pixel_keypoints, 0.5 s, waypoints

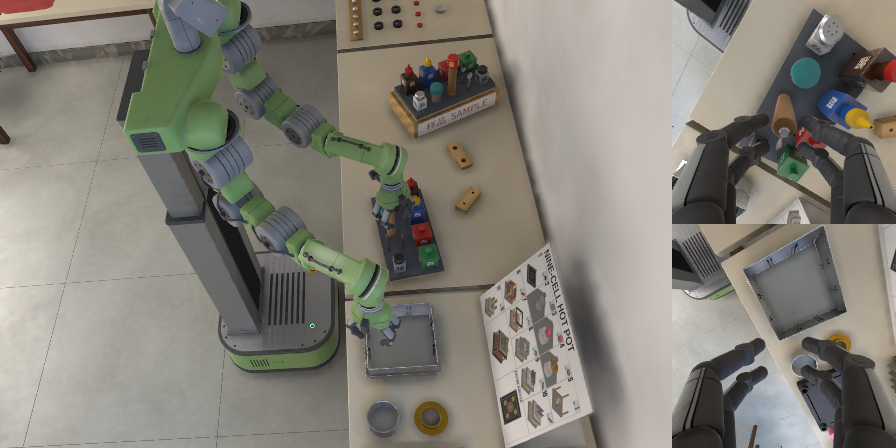R 93 258 1502, 11 56 82, 92 25 -30, 40, tips 19 -28 146, 18 28 147, -18 28 146, -18 -28 146. L 167 -21 1795, 11 56 82, 78 -56 28, 34, tips 18 26 146, 18 -25 146, -18 -24 146, -18 24 146. Base. Camera 1612, -11 -57 -82

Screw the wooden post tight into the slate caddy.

R534625500525652501551665499t500500500i500500500m500500500r500500500 L557442506556467511562492499t500500500i500500500m500499500r500500500
